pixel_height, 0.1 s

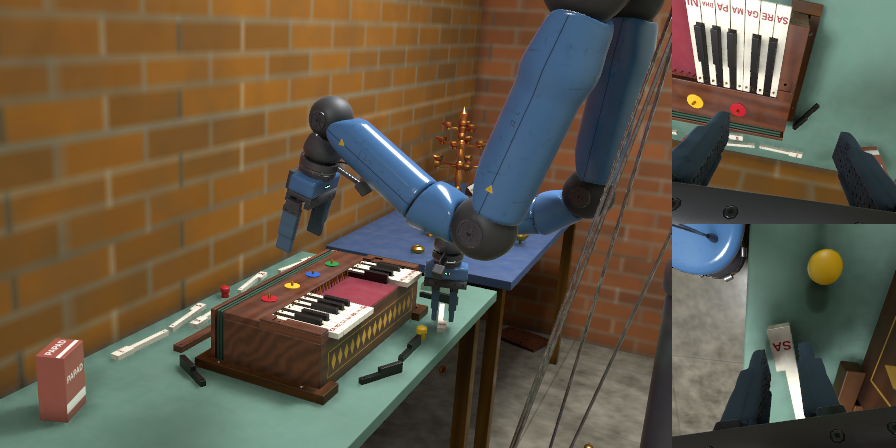R 271 644 1576, 0 100 0, -98 0 17, 27. L -48 376 1268, -21 96 17, -48 5 -88, 94. Base. Camera 677, 1 27 96, 100 -4 0

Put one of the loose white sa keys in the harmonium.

R442317024 L300234301 B500500500
